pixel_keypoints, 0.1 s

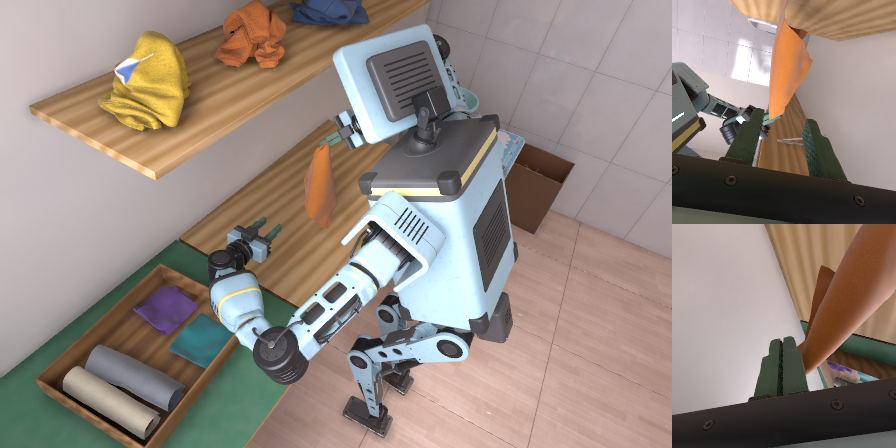R -36 -248 1433, -82 37 44, 48 86 17, 2. L -186 4 1305, 48 -51 71, -87 -40 29, 41. Base. Camera 1149, 10 -71 -69

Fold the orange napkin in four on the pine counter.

R520353500487377501488382499 B500500500
